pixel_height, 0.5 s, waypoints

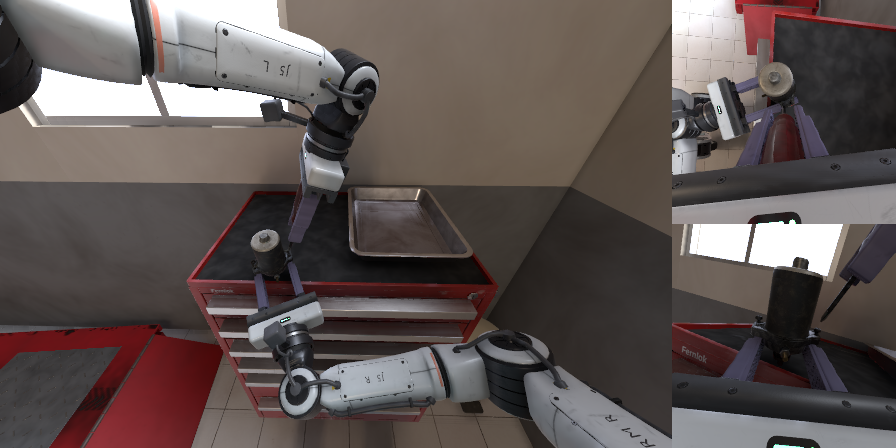R -142 354 376, -36 -18 92, 93 -11 34, 55. L -78 249 359, -36 93 9, -16 -16 97, 32. Camera 388, 0 56 83, 100 0 0

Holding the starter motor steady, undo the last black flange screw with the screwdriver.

R272261033500500499490 L314213157508531508470
